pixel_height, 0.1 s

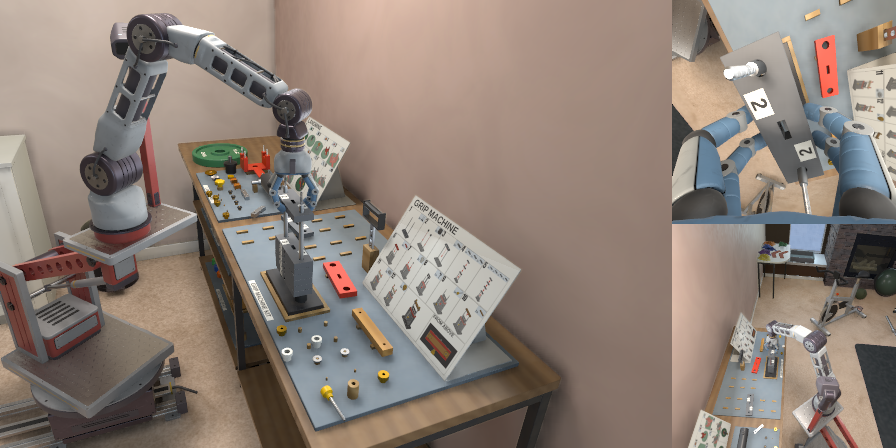R -92 511 1140, 0 100 0, 100 0 7, 49, tips 18 -37 146, 18 28 146, -18 40 146, -18 -25 146. Base. Camera 798, 2 44 90, 100 -4 0

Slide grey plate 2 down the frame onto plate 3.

R292217248500499500485t500526493i500461482m500461489r500536483 B500500500
